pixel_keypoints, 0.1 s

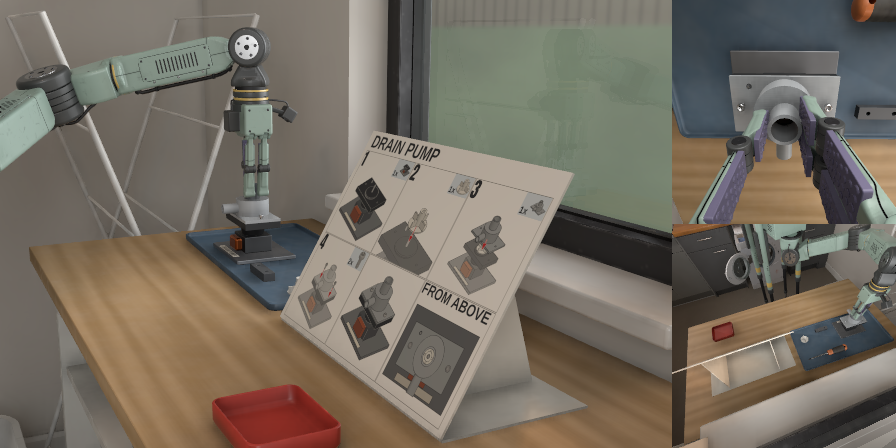R -152 -72 1547, 0 98 22, 41 20 -89, 26. Base. Camera 403, 0 -98 -22

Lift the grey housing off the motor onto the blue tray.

R415339499414435492418438507 B500500500
